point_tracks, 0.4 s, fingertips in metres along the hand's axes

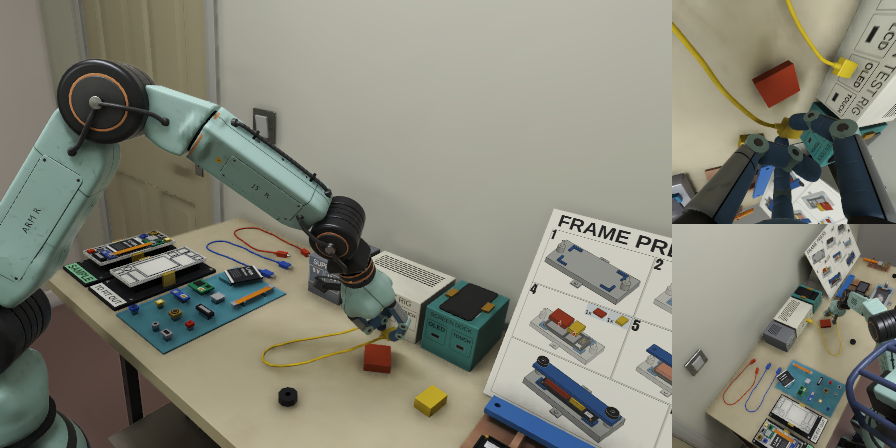R 87 195 821, 34 75 57, 77 -56 29, 26, tips 0 28 102, 16 6 142, -16 6 143. Base. Camera 565, 6 -93 -37
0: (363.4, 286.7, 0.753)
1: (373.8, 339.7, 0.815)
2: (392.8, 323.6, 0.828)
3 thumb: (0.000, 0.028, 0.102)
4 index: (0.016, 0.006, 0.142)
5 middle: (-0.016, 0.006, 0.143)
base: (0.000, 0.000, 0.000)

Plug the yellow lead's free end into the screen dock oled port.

0: (401.2, 296.5, 0.771)
1: (406.6, 341.2, 0.844)
2: (415.2, 328.5, 0.859)
4 index: (0.003, 0.005, 0.136)
5 middle: (-0.003, 0.004, 0.136)
